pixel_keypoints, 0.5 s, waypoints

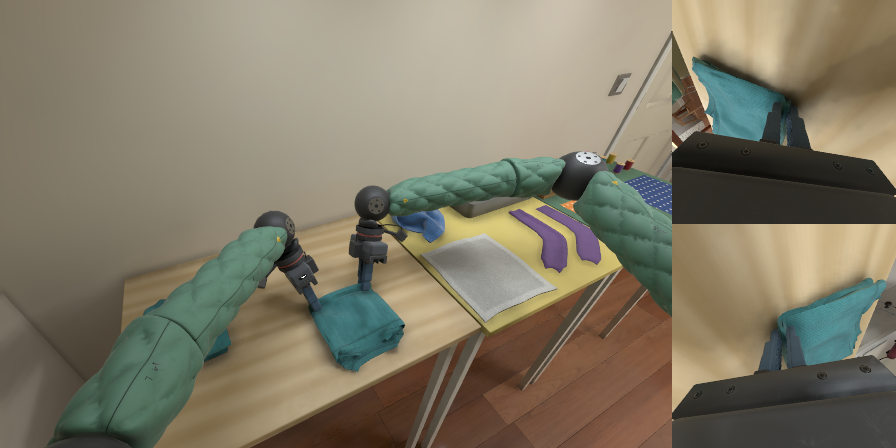R 70 155 803, -9 98 18, 40 20 -89, 9. L -51 191 754, 39 85 36, -40 -20 89, 10. Base. Camera 1464, 1 -80 -60

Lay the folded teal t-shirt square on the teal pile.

R532522502525588497528592505 L456558501477615496480621505 B500500500
